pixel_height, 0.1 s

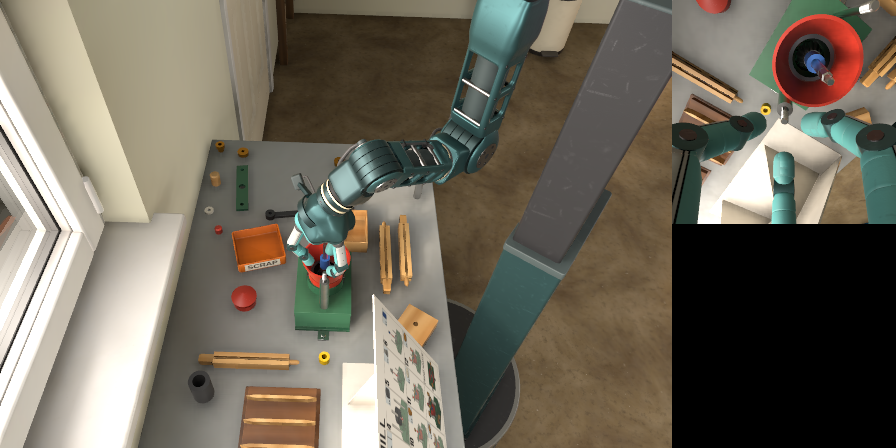R -1 812 578, -2 100 -1, 100 2 4, 33, tips 0 -25 152, 21 12 152, -21 12 153. Base. Camera 1042, 2 78 63, 100 -3 0

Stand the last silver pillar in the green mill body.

R316234252500525499501t500500500i500500500m499501500 B500500500
